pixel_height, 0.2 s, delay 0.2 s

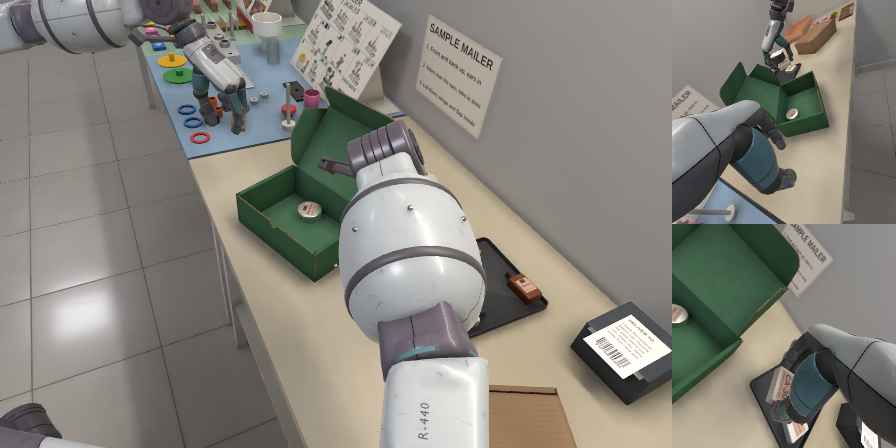R 161 567 593, 12 99 -8, 57 -1 82, 58, tips 20 15 153, 30 93 154, 5 95 154. L -211 538 893, 0 100 0, -91 0 41, 23, tips 21 -28 153, 22 -88 155, 9 -54 92. Base. Camera 690, 4 68 74, 100 -6 0

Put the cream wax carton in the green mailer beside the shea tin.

R397234123500466500485t501511499i500494499m500496499 L223122152500500500501t500500500i500500500m500500500 B500500500
